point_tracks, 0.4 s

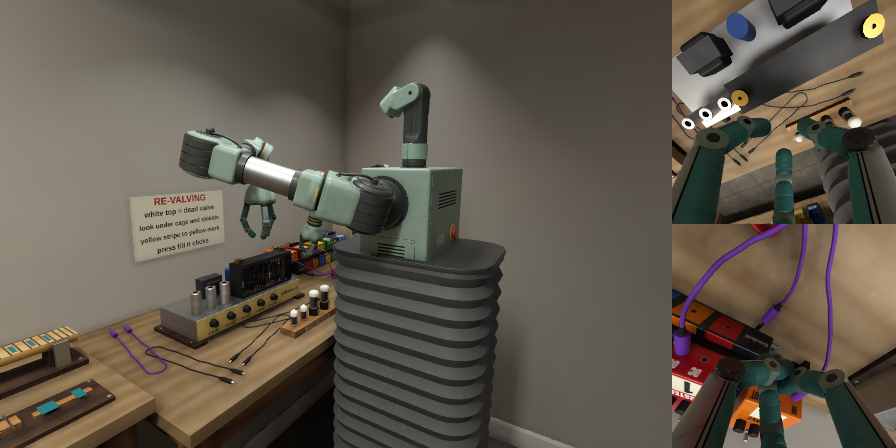R -121 139 1471, -23 92 32, -57 14 -81, 8, tips 0 3 136, -14 5 130, -3 -18 138. L -227 28 1082, -1 99 17, 52 -14 84, 31, tips 0 24 147, 20 -12 146, -20 -12 146. Base. Camera 482, 1 -98 -17
0: (311.6, 230.2, 1.433)
1: (307.7, 256.1, 1.482)
2: (303.3, 257.5, 1.460)
3: (0.000, 0.003, 0.136)
4: (-0.014, 0.005, 0.130)
5: (-0.003, -0.018, 0.138)
10: (258.7, 192.6, 1.062)
11: (265.6, 230.8, 1.104)
12: (253.9, 233.6, 1.061)
13: (0.000, 0.024, 0.147)
14: (0.020, -0.012, 0.146)
15: (-0.020, -0.012, 0.146)
base: (0.000, 0.000, 0.000)

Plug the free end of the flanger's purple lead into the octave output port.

0: (309.6, 229.8, 1.438)
1: (305.0, 255.8, 1.484)
2: (302.0, 256.9, 1.468)
3: (0.000, -0.004, 0.147)
4: (0.004, 0.002, 0.147)
5: (-0.004, 0.002, 0.146)
10: (258.6, 192.6, 1.062)
11: (265.6, 230.9, 1.104)
12: (253.8, 233.7, 1.061)
14: (0.021, -0.012, 0.147)
15: (-0.021, -0.012, 0.147)
